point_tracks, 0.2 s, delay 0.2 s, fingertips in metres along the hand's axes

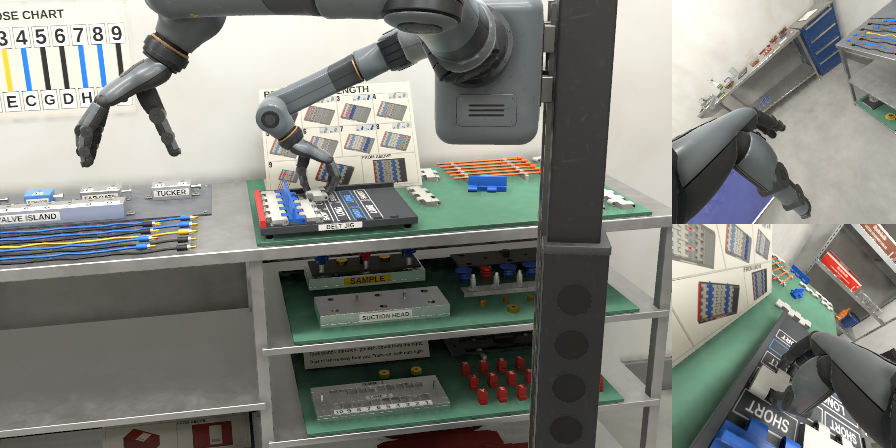R -46 -89 2008, 3 95 32, 99 -7 11, 32, tips 16 24 123, 26 72 125, 6 72 124, -14 68 121. L -293 -105 1152, 3 95 31, 98 -10 19, 96, tips 17 13 122, 29 -106 123, 6 -107 125, -18 -107 121. Base. Camera 598, -3 -95 -31
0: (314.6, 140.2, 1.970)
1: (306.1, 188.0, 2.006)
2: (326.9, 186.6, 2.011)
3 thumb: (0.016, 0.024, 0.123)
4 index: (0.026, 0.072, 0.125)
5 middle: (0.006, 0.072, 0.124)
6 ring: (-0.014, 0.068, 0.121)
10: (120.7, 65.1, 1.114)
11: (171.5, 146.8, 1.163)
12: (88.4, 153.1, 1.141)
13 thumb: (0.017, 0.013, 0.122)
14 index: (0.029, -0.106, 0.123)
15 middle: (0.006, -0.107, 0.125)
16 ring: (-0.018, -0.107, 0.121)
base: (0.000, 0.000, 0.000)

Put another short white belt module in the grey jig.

0: (310.5, 142.8, 1.976)
1: (305.1, 190.2, 2.012)
2: (319.9, 189.3, 2.016)
3 thumb: (0.018, 0.039, 0.120)
4 index: (0.025, 0.061, 0.122)
5 middle: (0.006, 0.068, 0.123)
6 ring: (-0.015, 0.066, 0.120)
10: (120.6, 65.2, 1.114)
11: (171.4, 146.9, 1.163)
12: (88.3, 153.2, 1.141)
